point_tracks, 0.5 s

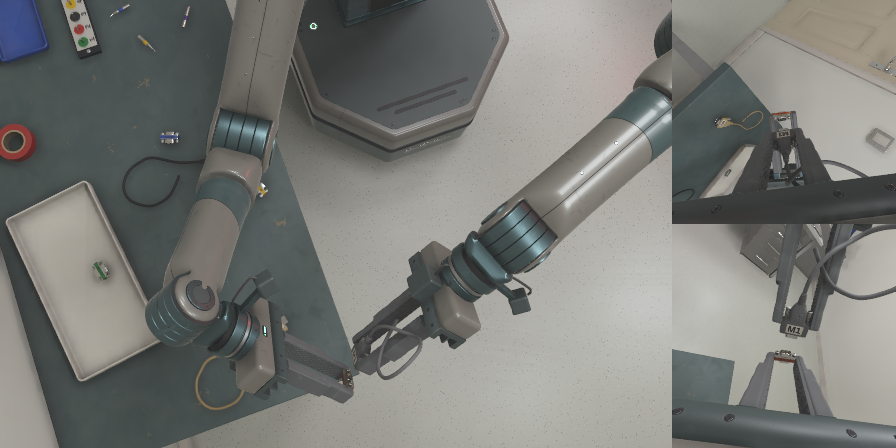R 5 221 968, 74 45 50, 15 62 -77, 30. L 41 171 928, -66 61 45, 12 67 -73, 33. Camera 1161, 0 -15 -99
0: (271.3, 350.0, 0.907)
1: (335.8, 367.0, 0.987)
2: (341.3, 395.3, 0.949)
10: (430.1, 301.2, 0.875)
11: (368.7, 367.1, 0.909)
12: (362.8, 335.2, 0.948)

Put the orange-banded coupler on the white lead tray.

0: (272.8, 348.0, 0.903)
1: (340.2, 373.2, 0.970)
2: (341.8, 385.0, 0.955)
10: (428.5, 304.4, 0.878)
11: (365.5, 360.1, 0.924)
12: (363.5, 348.2, 0.939)
